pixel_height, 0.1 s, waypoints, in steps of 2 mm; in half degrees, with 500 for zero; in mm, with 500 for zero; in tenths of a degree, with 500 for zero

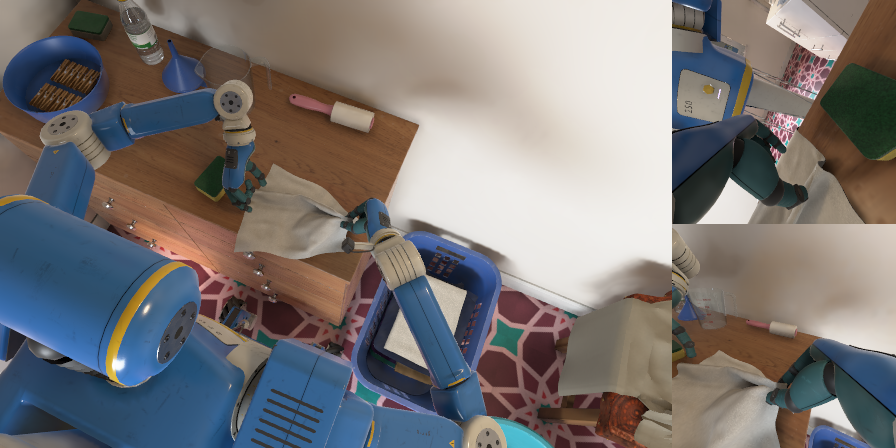R 45 910 370, -55 81 22, 35 -2 94, 0, tips 19 35 126, 17 49 125, 6 45 62. L -167 934 440, 39 91 -17, 39 0 92, 36, tips 15 -12 125, 15 -82 126, 6 -44 74. Base. Camera 1791, 2 93 37, 100 -2 0

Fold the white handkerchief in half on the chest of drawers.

R348219440t499527490i504480491m500500500 L254195423500498500511t500511500i500489500m500500500 B500500500
